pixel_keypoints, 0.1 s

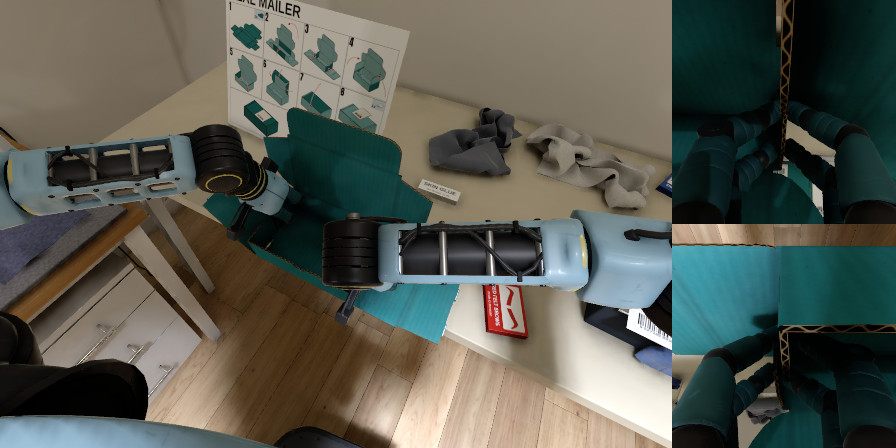R 71 72 565, 24 18 96, -88 -38 29, 0, tips 19 -4 129, 19 8 130, -19 0 128, -19 -12 129. L -100 -34 634, 22 22 95, -88 -37 29, 0, tips 18 6 130, 19 -6 130, -19 -8 130, -19 4 129. Base. Head 20 52. Camera 1304, 0 -62 -79

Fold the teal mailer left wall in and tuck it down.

R523578516546567512535559512t500529479i500458463m500467469r500538471 L419444508441470508453477506t500472481i500541462m500539467r500461464 B500500500
